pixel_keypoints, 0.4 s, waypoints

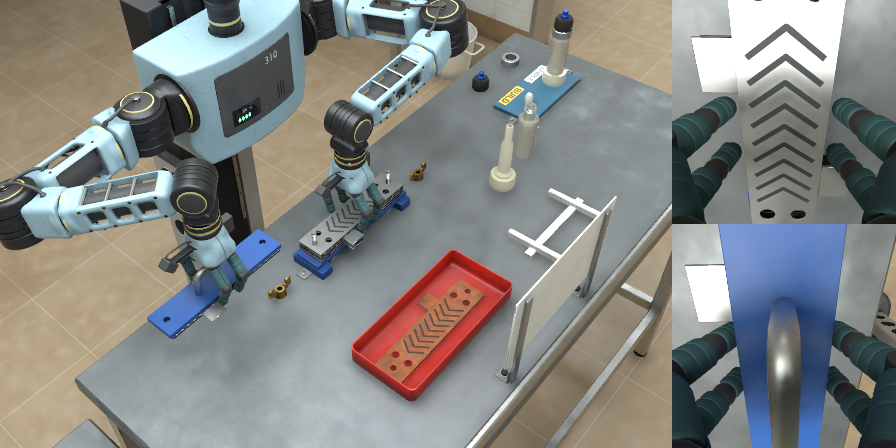R -202 98 1341, 4 69 72, -75 -45 48, 51, tips 18 -33 131, 19 34 131, -19 34 131, -19 -33 131. L 33 -25 1559, 5 70 72, -75 -45 49, 63, tips 18 40 131, 19 -40 131, -19 -40 131, -19 40 131. Base. Camera 1162, -5 -70 -72

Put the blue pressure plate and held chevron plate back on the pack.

R394483518415567520393544514t500524495i499460484m499460484r499539484 L515375475506437472529456480t500487500i500512500m500512500r500488500 B500500500
